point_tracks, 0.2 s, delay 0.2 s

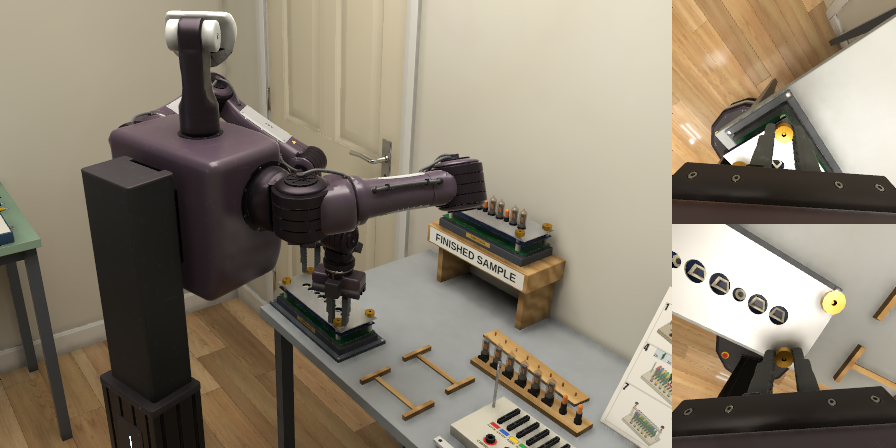R 5 213 1570, -1 91 42, 93 16 -33, 21. L -65 111 1787, -1 91 42, 100 3 -5, 20. Base. Camera 1741, 1 -91 -42
0: (338.0, 270.7, 1.519)
1: (328.9, 315.5, 1.576)
2: (345.9, 319.3, 1.563)
10: (309.4, 223.9, 1.736)
11: (317.5, 266.5, 1.786)
12: (301.8, 266.0, 1.787)
base: (0.000, 0.000, 0.000)

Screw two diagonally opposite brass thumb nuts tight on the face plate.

0: (337.7, 271.1, 1.519)
1: (335.0, 314.1, 1.583)
2: (339.0, 321.3, 1.556)
10: (309.5, 224.1, 1.737)
11: (313.0, 268.8, 1.776)
12: (306.3, 264.1, 1.798)
